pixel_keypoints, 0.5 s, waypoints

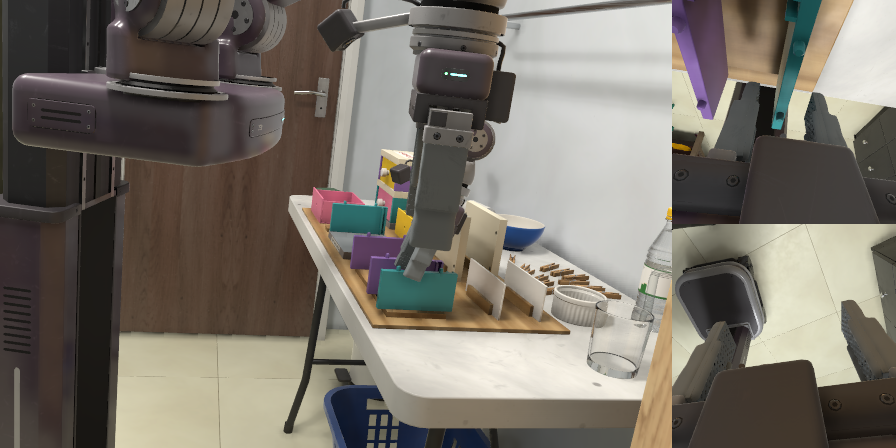R 71 -6 507, -12 97 23, -8 22 -97, 94. L 118 68 1045, -41 90 15, 19 25 -95, 42. Base. Camera 1124, 11 -97 -23

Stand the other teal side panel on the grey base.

R614250500586465500595512500 L602488508576597508565578508 B500500500
